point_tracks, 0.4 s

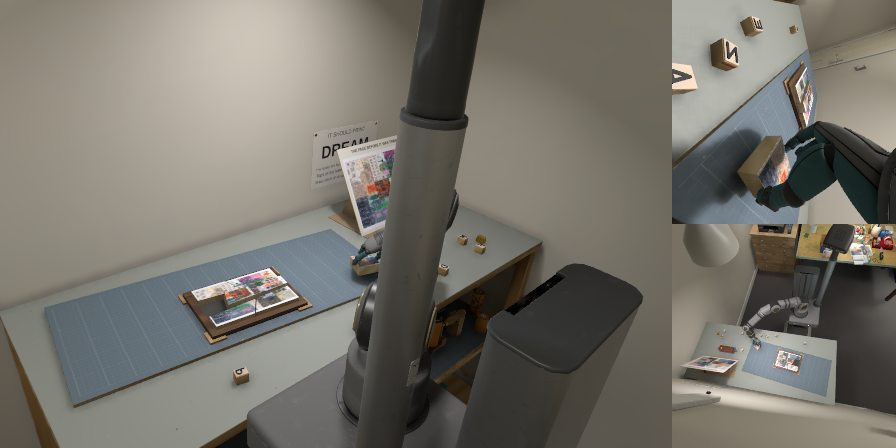R 81 96 1298, -28 55 79, -89 15 -42, 36, tips 13 7 105, 13 74 106, 5 37 53. Base. Camera 738, 7 -88 -46
0: (381.2, 235.1, 1.203)
1: (374.4, 257.0, 1.310)
2: (356.0, 260.9, 1.286)
3: (0.013, 0.007, 0.105)
4: (0.013, 0.074, 0.106)
5: (0.005, 0.037, 0.053)
base: (0.000, 0.000, 0.000)

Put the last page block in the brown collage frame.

0: (343.2, 230.0, 1.141)
1: (343.4, 253.2, 1.246)
2: (328.6, 256.7, 1.235)
3: (0.014, 0.033, 0.100)
4: (0.015, 0.048, 0.102)
